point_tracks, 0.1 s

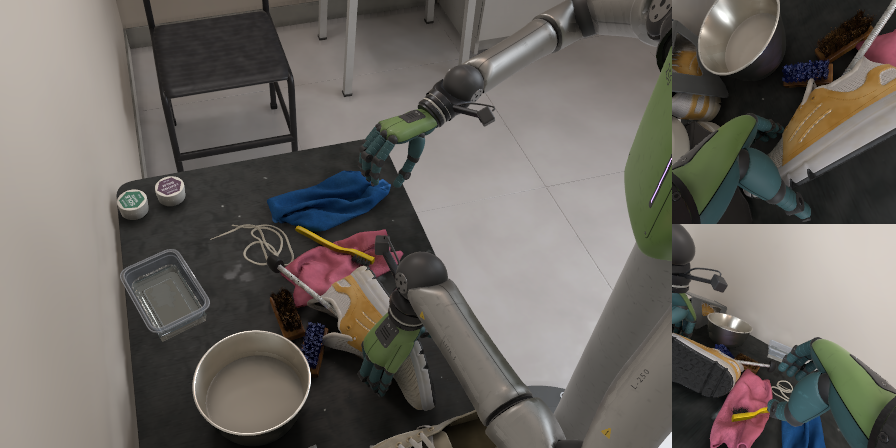R 92 -82 1312, -33 88 33, -80 -7 -59, 42, tips 15 18 125, 21 75 125, 4 76 125, -12 76 122, -27 79 109. L 106 215 1198, 39 45 81, 80 -59 -5, 96, tips 15 14 122, 21 -106 124, 4 -106 125, -13 -107 122, -28 -104 102. Camera 1101, 0 -67 -75
0: (409.6, 116.1, 1.272)
1: (398.5, 179.8, 1.331)
2: (372.3, 176.0, 1.294)
3: (0.015, 0.018, 0.125)
4: (0.021, 0.075, 0.125)
5: (0.004, 0.076, 0.125)
6: (-0.012, 0.076, 0.122)
7: (-0.027, 0.079, 0.109)
10: (374.1, 329.3, 1.102)
11: (427.3, 332.7, 1.195)
12: (370.7, 373.8, 1.201)
13: (0.015, 0.014, 0.122)
14: (0.021, -0.106, 0.124)
15: (0.004, -0.106, 0.125)
16: (-0.013, -0.107, 0.122)
17: (-0.028, -0.104, 0.102)

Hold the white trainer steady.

0: (409.6, 116.2, 1.272)
1: (398.4, 179.9, 1.331)
2: (372.2, 176.1, 1.294)
4: (0.021, 0.076, 0.125)
10: (375.0, 331.9, 1.107)
11: (427.2, 335.7, 1.201)
12: (372.2, 375.5, 1.207)
13: (0.015, 0.012, 0.123)
